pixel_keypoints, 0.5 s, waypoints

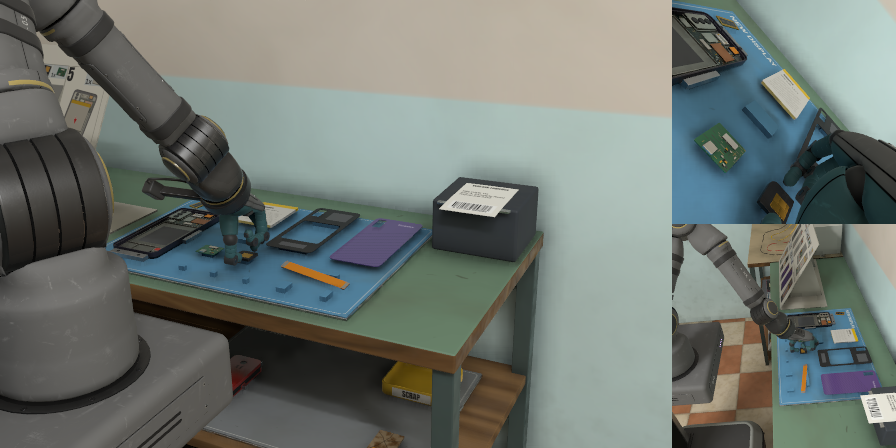R -120 46 1115, 4 92 38, 45 -36 82, 17, tips 14 19 91, 14 60 92, 5 37 62. Base. Camera 1278, -3 -93 -36

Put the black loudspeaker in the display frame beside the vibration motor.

R404424500406555503417543497t500505500i501492500m500500500 B500500500
